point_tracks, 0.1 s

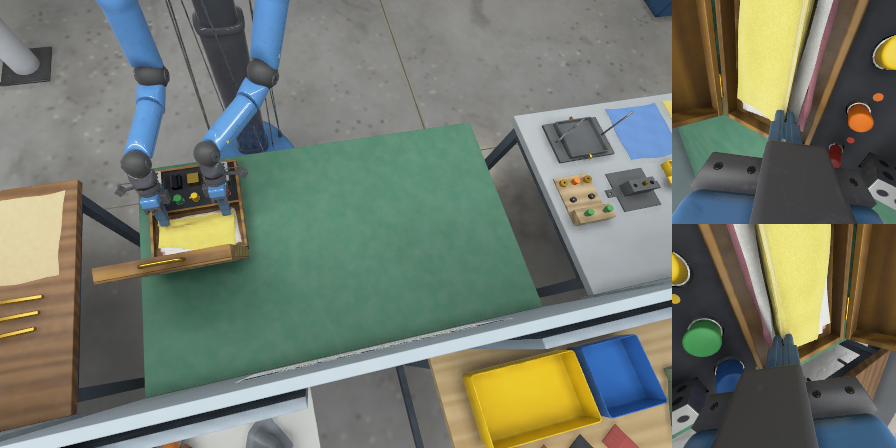R -568 -10 1156, 3 73 68, 22 66 -72, 3. L -373 -45 1182, 4 73 68, -21 -66 72, 3. Base. Camera 1166, 7 -34 -94
0: (149.5, 191.3, 1.074)
1: (164.2, 217.9, 1.164)
2: (163.3, 222.4, 1.147)
10: (215.5, 181.1, 1.100)
11: (225.1, 207.7, 1.190)
12: (225.0, 211.9, 1.174)
base: (0.000, 0.000, 0.000)

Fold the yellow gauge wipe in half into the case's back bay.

0: (149.3, 189.8, 1.075)
1: (164.1, 216.2, 1.166)
2: (163.1, 221.2, 1.148)
10: (215.5, 181.0, 1.101)
11: (225.2, 207.3, 1.192)
12: (225.1, 212.1, 1.174)
